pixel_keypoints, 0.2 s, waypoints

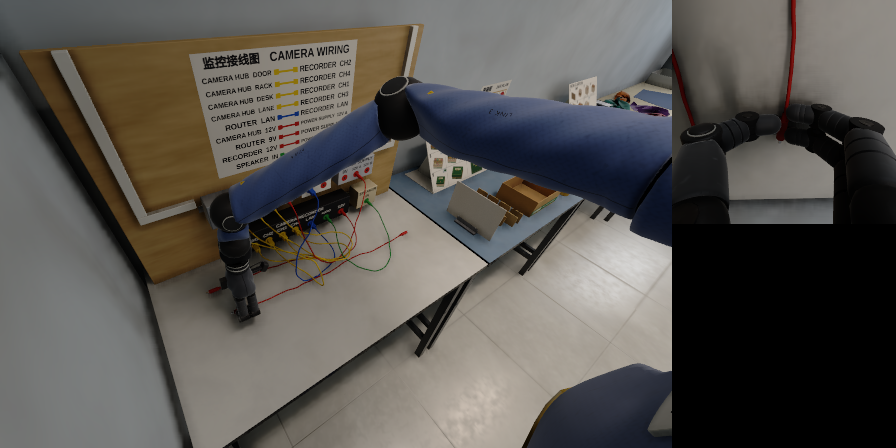R -276 253 890, -11 79 60, 56 55 -62, 4, tips 0 -15 158, 15 11 160, -15 11 160. Base. Camera 822, 6 -73 -68

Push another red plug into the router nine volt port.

R403577481405616480407622486t500503498i500497499m500496498 B500500500
